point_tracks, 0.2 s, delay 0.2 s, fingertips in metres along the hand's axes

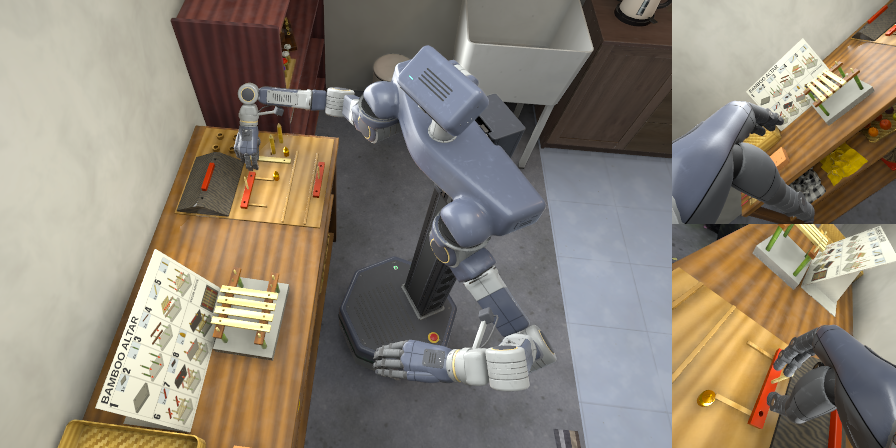R -283 -218 1595, 0 54 84, -12 84 -53, 27, tips 15 26 125, 24 67 126, 6 68 126, -10 40 66, -21 39 60. L 149 295 970, -23 46 86, 94 34 7, 96, tips 15 12 123, 21 -106 124, 4 -106 125, -13 -107 122, -28 -104 102. Base. Camera 1374, 0 -53 -85
0: (249.0, 137.2, 1.494)
1: (255.8, 156.0, 1.607)
2: (252.9, 166.1, 1.583)
3 thumb: (0.015, 0.026, 0.125)
4 index: (0.024, 0.067, 0.126)
5 middle: (0.006, 0.068, 0.126)
6 ring: (-0.010, 0.040, 0.066)
7 little: (-0.021, 0.039, 0.060)
10: (427.4, 348.6, 0.867)
11: (429.8, 369.8, 0.974)
12: (379.4, 352.3, 0.966)
13 thumb: (0.015, 0.012, 0.123)
14 index: (0.021, -0.106, 0.124)
15 middle: (0.004, -0.106, 0.125)
16 ring: (-0.013, -0.107, 0.122)
17 little: (-0.028, -0.104, 0.102)
base: (0.000, 0.000, 0.000)

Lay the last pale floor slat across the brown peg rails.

0: (251.5, 126.4, 1.577)
1: (257.8, 144.7, 1.691)
2: (255.2, 154.3, 1.666)
4 index: (0.024, 0.068, 0.126)
10: (427.4, 348.5, 0.867)
11: (429.7, 369.7, 0.973)
12: (379.4, 352.2, 0.966)
